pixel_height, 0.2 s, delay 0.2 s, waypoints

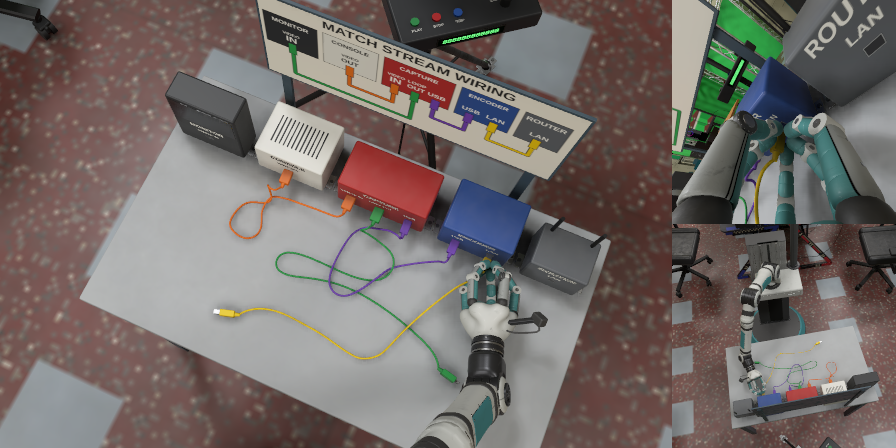R 298 1353 329, 14 24 96, -36 92 -17, 14, tips 0 -16 143, 13 -4 142, 6 10 142, -7 16 144, -14 -9 144. Base. Camera 1403, 0 95 30, 100 0 0

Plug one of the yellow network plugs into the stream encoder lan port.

R490269049500500500504t500498501i503499501m502503501r498496499l500504499 B500500500
